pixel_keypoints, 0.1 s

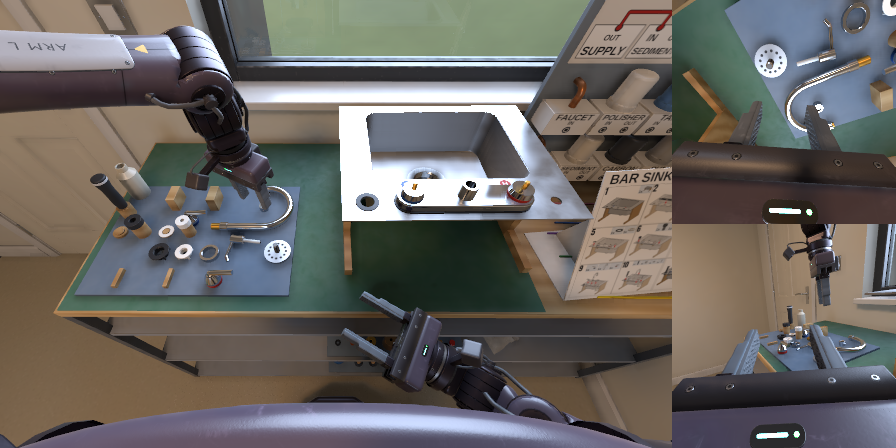R 37 149 464, -86 -49 12, 47 -70 53, 57. L -170 -55 601, 5 53 84, -87 -39 30, 49. Base. Head 0 53. Camera 645, 0 -60 -80

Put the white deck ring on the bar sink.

R589697500 L376404539386455531410473532 B500500500
